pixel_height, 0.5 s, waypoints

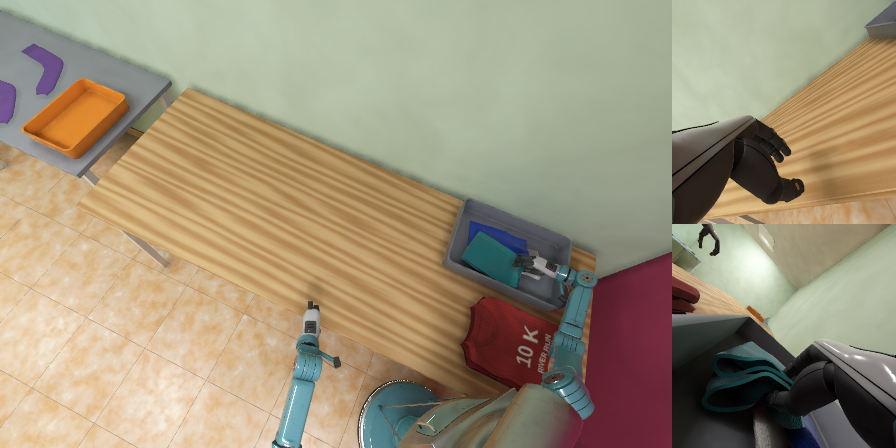R 842 1241 449, -46 84 30, -69 -55 47, 5, tips 19 32 125, 22 53 127, 4 52 127. L 15 1134 203, 0 97 26, 0 26 -97, 37, tips 15 -21 124, 21 -73 126, 4 -73 125. Base. Camera 1296, 7 90 44, 100 -8 0

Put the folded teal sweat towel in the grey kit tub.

R517262050501502500495t500534486i497477490m501489493 L312318162500500500501t500500500i500500500m500500500 B500500500
